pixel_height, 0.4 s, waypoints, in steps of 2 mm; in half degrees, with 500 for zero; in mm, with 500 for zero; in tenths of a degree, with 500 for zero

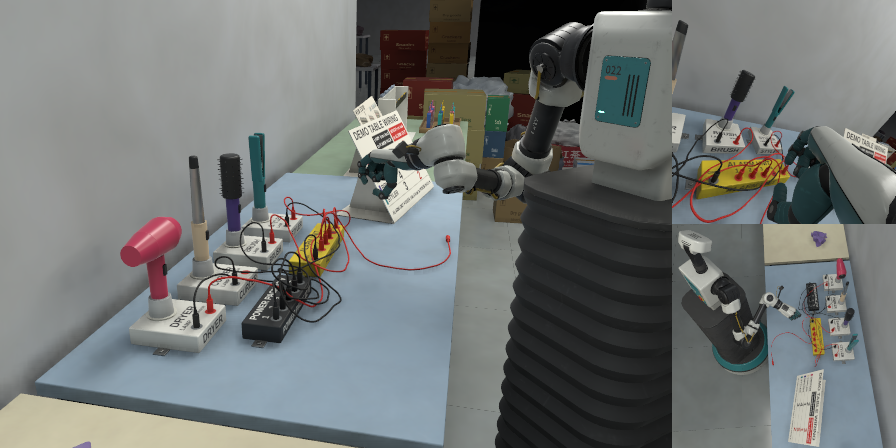R 75 373 1247, -39 90 22, -56 -42 71, 15, tips 18 26 106, 18 68 108, 7 43 74, -10 41 66, -21 39 59. Base. Camera 1379, 0 34 94, 100 0 0

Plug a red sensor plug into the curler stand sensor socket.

R368190503500500500499t500500500i500500500m500500500r500500500l500500500 B460479469
